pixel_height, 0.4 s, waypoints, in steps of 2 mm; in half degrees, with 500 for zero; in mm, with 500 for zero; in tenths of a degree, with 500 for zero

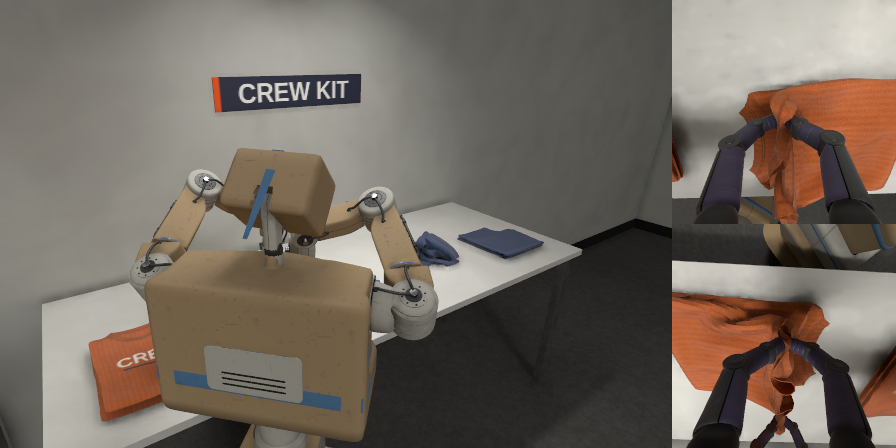R -102 717 1038, -6 99 9, -83 0 -55, 0, tips 0 -5 146, 0 12 145. L -208 717 1201, -8 99 12, 84 0 55, 1, tips 0 5 146, 0 -12 145. Base. Camera 1633, 0 37 93, 100 -1 0

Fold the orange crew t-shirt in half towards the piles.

R300316458500500500499t500527482i500462476 L272288458500500501499t500472482i500539475 B498502500
